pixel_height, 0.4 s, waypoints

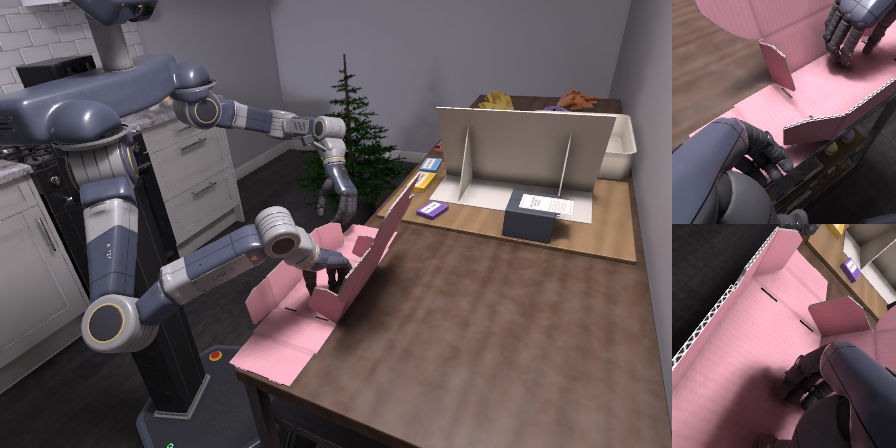R -64 568 705, 7 99 -8, 55 3 84, 36, tips 15 21 124, 21 71 125, 4 73 125, -13 73 122, -28 75 109. L -63 529 978, -44 87 -22, -71 -18 68, 36, tips 15 -22 124, 21 -73 125, 4 -73 125, -12 -73 121, -28 -75 109. Base. Camera 587, -4 49 87, 100 8 0

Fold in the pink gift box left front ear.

R326300000496500503510t500500500i502519502m500501500r500500500l500500499 L324224057505497500500t500500500r500500500l500500500 B500500500
